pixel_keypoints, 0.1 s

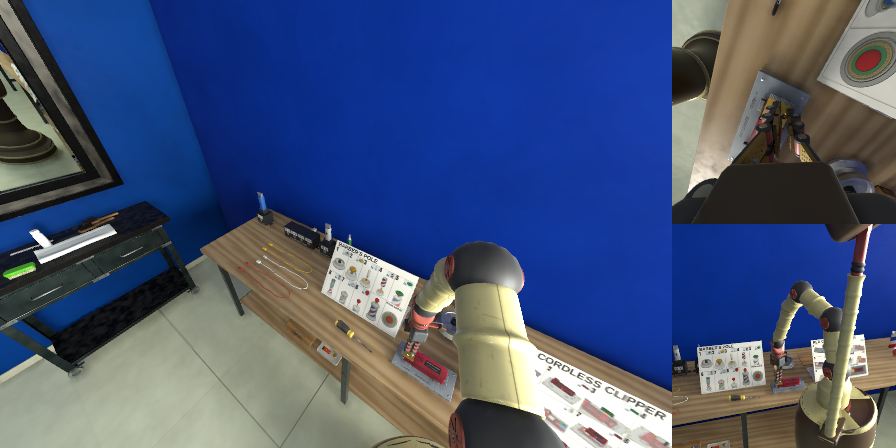R 298 493 919, 0 81 58, 14 -58 80, 8. Base. Camera 1013, 0 -81 -59

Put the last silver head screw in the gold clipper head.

R578657500573684505572677495 B500500500
